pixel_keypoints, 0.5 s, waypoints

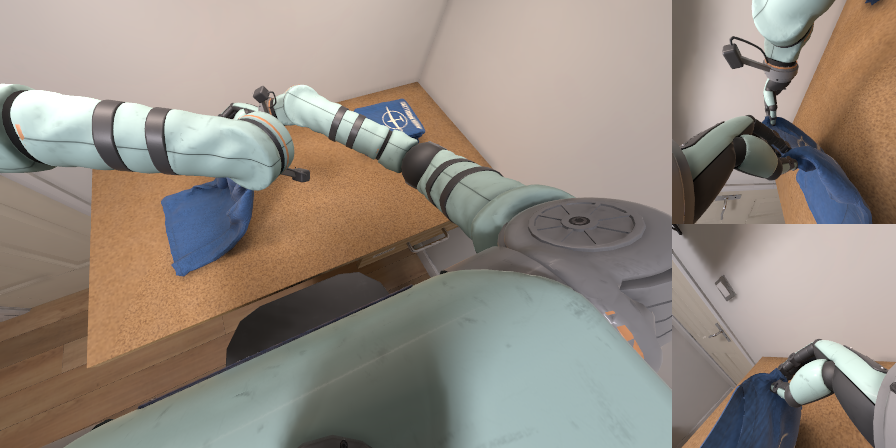R -266 -208 515, -76 65 6, -58 -71 41, 0, tips 14 35 103, 19 47 105, 7 46 105. L -191 -100 447, -41 43 80, 34 89 -30, 0, tips 13 -35 104, 17 -47 106, 0 -47 105. Base. Camera 1396, 3 -42 -91

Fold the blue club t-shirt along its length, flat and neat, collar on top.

R448328596415378588410371587t503531481i497477487m497488494 L449373635436437605434426604t506464477i499527485m504513493 B500500500
